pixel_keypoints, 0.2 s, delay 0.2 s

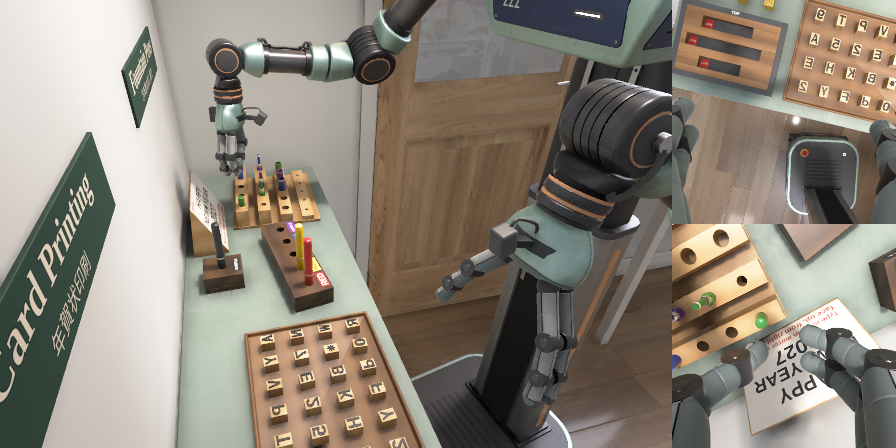R -230 -133 1001, -2 87 50, -19 48 -86, 23, tips 0 -20 145, 12 19 147, -12 20 147. L 162 118 463, -34 85 39, -42 -51 75, 126, tips 0 75 145, 12 -74 147, -12 -74 147. Base. Camera 625, 0 -83 -56

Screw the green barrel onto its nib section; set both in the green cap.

R394335502402408499396416505t500500500i500500500m500500500 L708520503 B551541423
